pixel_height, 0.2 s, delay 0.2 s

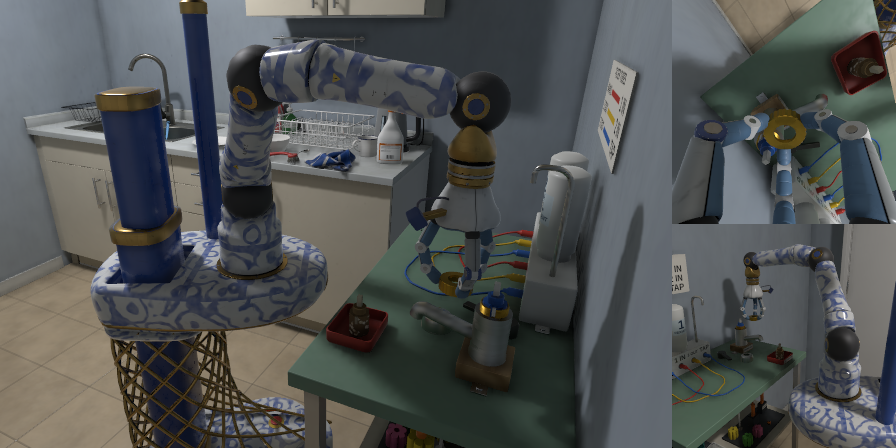R 178 332 585, 0 100 0, -4 0 100, 41, tips 0 -27 145, 25 15 145, -25 15 146. Base. Camera 501, 0 39 92, 100 -1 0

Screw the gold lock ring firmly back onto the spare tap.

R494262194500466500485t500541472i453472453m549471452 B500500500
